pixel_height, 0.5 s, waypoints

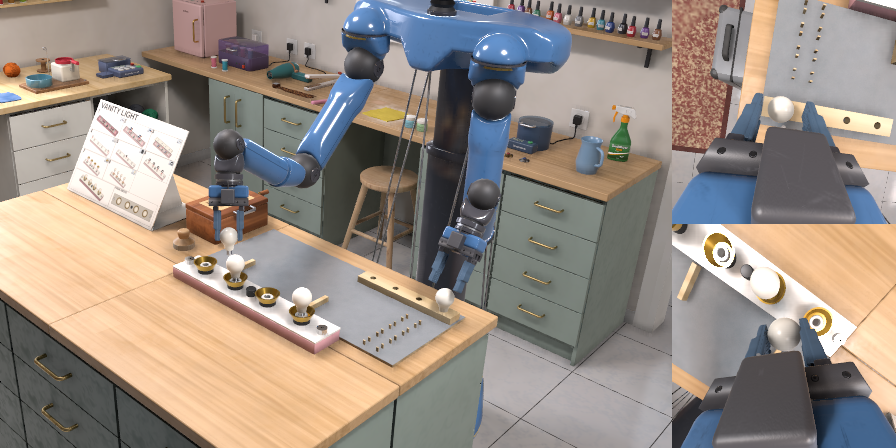R -227 866 1752, 3 92 -40, -100 1 -6, 43. L 295 897 1615, -36 83 -42, -75 1 66, 58. Base. Camera 999, 2 43 90, 100 -4 0

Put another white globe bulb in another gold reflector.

R204240116500500501493 L445281101 B500500500
